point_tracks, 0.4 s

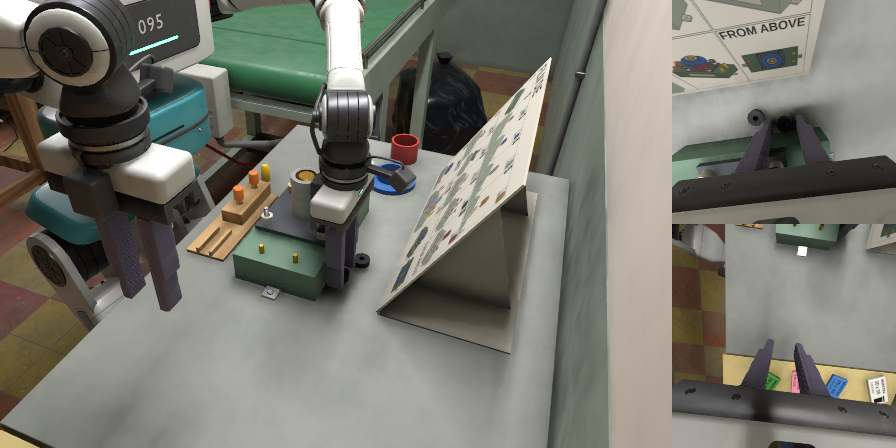R -191 67 548, -2 79 61, 92 25 -30, 35. L 9 70 823, -2 79 61, -37 56 -74, 40. Base. Camera 577, 2 -79 -61
0: (123.9, 191.4, 0.475)
1: (128.4, 280.4, 0.556)
2: (172.1, 295.7, 0.540)
10: (342.7, 205.3, 0.750)
11: (333.2, 280.6, 0.801)
12: (347.4, 256.5, 0.845)
base: (0.000, 0.000, 0.000)

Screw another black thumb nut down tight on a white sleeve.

0: (123.8, 191.2, 0.475)
1: (128.4, 280.2, 0.556)
2: (172.0, 295.5, 0.540)
10: (341.9, 208.9, 0.753)
11: (337.5, 275.4, 0.819)
12: (342.2, 267.3, 0.834)
